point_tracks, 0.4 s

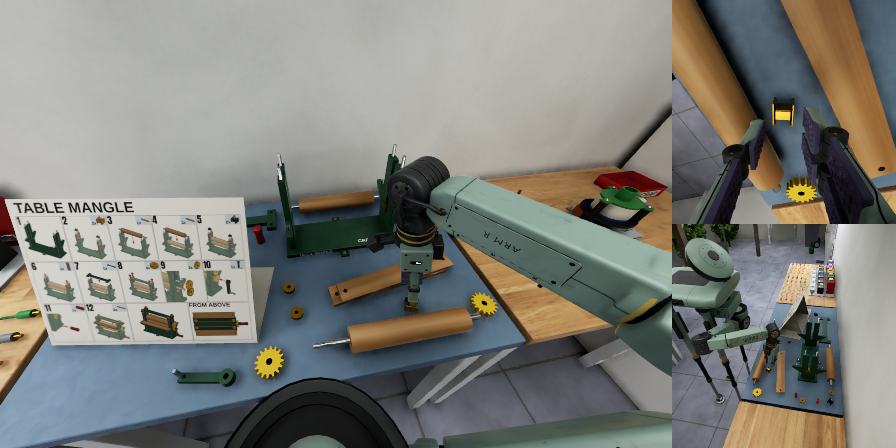R 163 132 501, 17 78 61, 18 -63 75, 35. Base. Camera 516, 0 -73 -68
0: (413.6, 244.6, 0.428)
1: (412.3, 296.2, 0.480)
2: (410.7, 274.9, 0.521)
base: (0.000, 0.000, 0.000)

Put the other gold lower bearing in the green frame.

0: (407.2, 261.6, 0.458)
1: (410.6, 308.7, 0.508)
2: (409.2, 287.5, 0.549)
